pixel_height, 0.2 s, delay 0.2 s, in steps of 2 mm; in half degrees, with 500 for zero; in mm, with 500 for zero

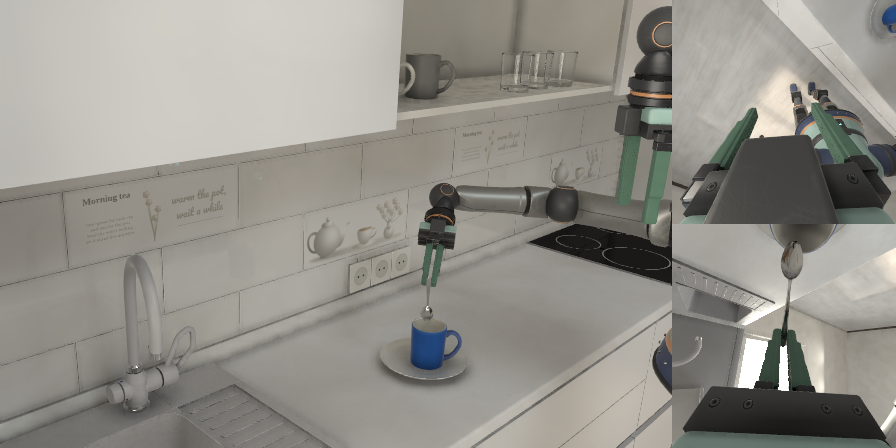R 219 569 1415, -20 59 -78, 97 4 -22, 8. L 422 258 938, 0 100 0, 1 0 100, 80. Camera 1701, 1 30 95, 100 -3 0

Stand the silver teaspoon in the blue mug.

R428289552500500500492 L636204722
